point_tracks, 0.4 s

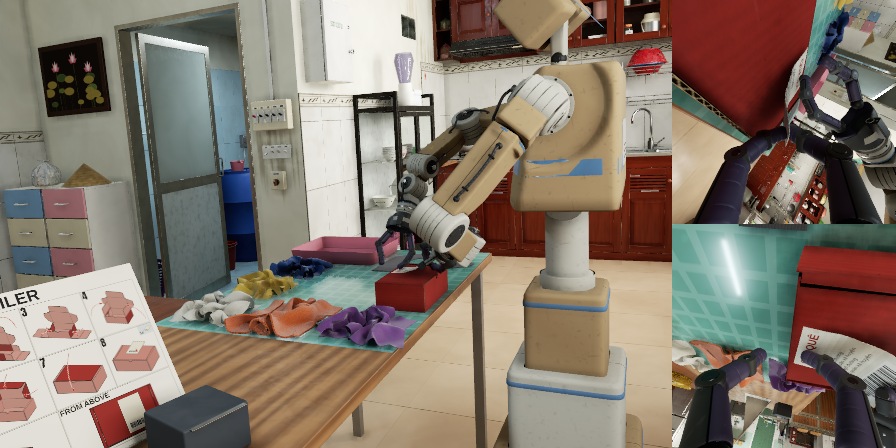R 159 109 1697, -29 92 -24, 89 18 -41, 39, tips 0 -28 146, 0 27 147. L 256 102 1635, -18 27 94, -57 -81 12, 0, tips 0 9 145, 0 -3 144. Base. Camera 1287, -7 -98 -16
0: (401.8, 222.4, 1.726)
1: (381.0, 259.1, 1.709)
2: (400.3, 263.3, 1.685)
3: (0.000, -0.028, 0.146)
4: (0.000, 0.027, 0.147)
10: (443.3, 250.2, 1.522)
11: (425.7, 257.2, 1.637)
12: (430.0, 263.1, 1.634)
13: (0.000, 0.009, 0.145)
14: (0.000, -0.003, 0.144)
base: (0.000, 0.000, 0.000)

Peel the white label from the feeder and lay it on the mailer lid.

0: (402.3, 226.0, 1.728)
1: (381.4, 262.6, 1.711)
2: (400.7, 266.9, 1.687)
3: (0.000, -0.029, 0.146)
4: (0.000, 0.028, 0.147)
10: (443.5, 250.2, 1.522)
11: (426.0, 257.1, 1.636)
12: (430.2, 263.1, 1.634)
13: (0.000, -0.002, 0.140)
14: (0.000, 0.011, 0.137)
